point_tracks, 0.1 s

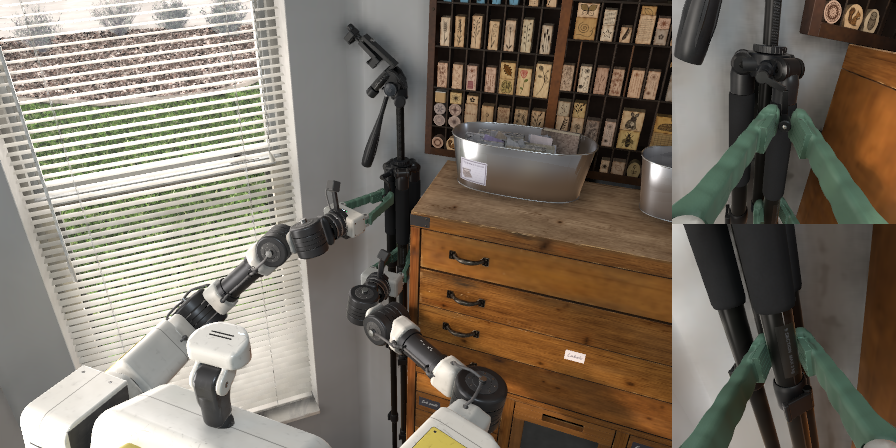R 180 84 1663, 47 -43 77, 88 17 -44, 20. L 120 -65 1530, 72 -39 57, 69 35 -63, 11. Camera 2240, -4 -85 -52
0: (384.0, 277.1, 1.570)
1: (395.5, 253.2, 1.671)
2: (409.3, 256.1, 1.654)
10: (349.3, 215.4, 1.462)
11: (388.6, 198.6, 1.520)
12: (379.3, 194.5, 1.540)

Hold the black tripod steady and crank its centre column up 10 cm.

0: (383.4, 277.2, 1.570)
1: (398.2, 253.9, 1.667)
2: (405.3, 255.4, 1.658)
10: (352.8, 208.3, 1.440)
11: (392.3, 191.4, 1.498)
12: (383.4, 187.6, 1.517)
